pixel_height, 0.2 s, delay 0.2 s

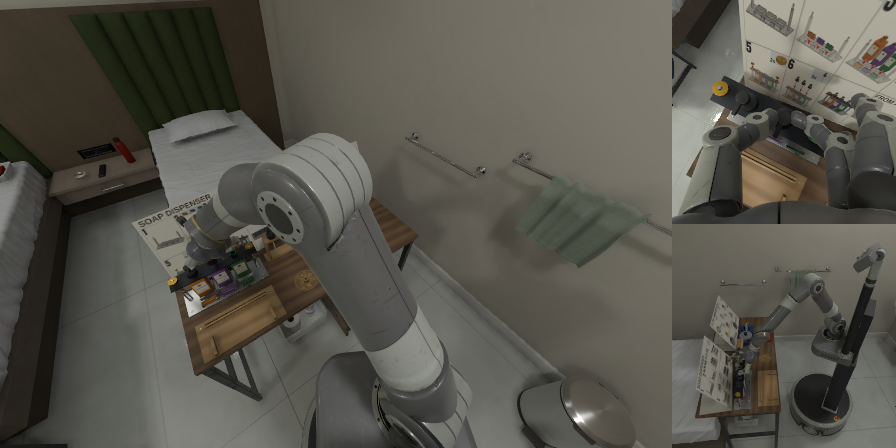R -421 631 448, -48 82 31, 53 -1 85, 14, tips 0 -20 175, 30 96 176, 0 18 177, -30 95 176. Base. Camera 823, 0 74 68, 100 0 0

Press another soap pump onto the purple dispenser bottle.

R207254186500500500486t500526488i500499500m500460478r500500500 B500500500
